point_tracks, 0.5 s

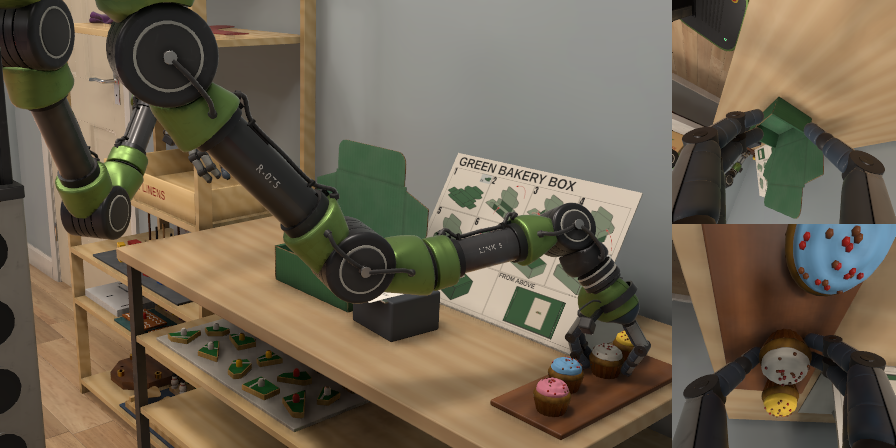R 430 218 1345, 13 88 46, -82 -17 55, 45, tips 0 -31 146, 12 31 146, -12 31 147. L -252 -109 1815, 41 91 -6, 34 -9 94, 44, tips 0 31 146, 12 -30 146, -12 -30 147. Base. Camera 614, 1 -96 -28
0: (607.4, 296.9, 1.290)
1: (626.4, 365.7, 1.327)
2: (585.9, 355.1, 1.363)
3: (0.000, -0.031, 0.146)
4: (0.012, 0.031, 0.146)
5: (-0.012, 0.031, 0.147)
10: (195.1, 121.4, 1.823)
11: (224.2, 171.6, 1.846)
12: (210.3, 172.5, 1.785)
13: (0.000, 0.031, 0.146)
14: (0.012, -0.030, 0.146)
15: (-0.012, -0.030, 0.147)
base: (0.000, 0.000, 0.000)

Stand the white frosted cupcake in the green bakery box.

0: (609.6, 274.3, 1.280)
1: (623.1, 342.9, 1.322)
2: (593.3, 335.5, 1.348)
3: (0.000, -0.027, 0.145)
4: (0.012, 0.027, 0.146)
5: (-0.012, 0.026, 0.146)
10: (195.0, 121.4, 1.823)
11: (224.1, 171.6, 1.845)
12: (210.2, 172.5, 1.785)
15: (-0.012, -0.030, 0.146)
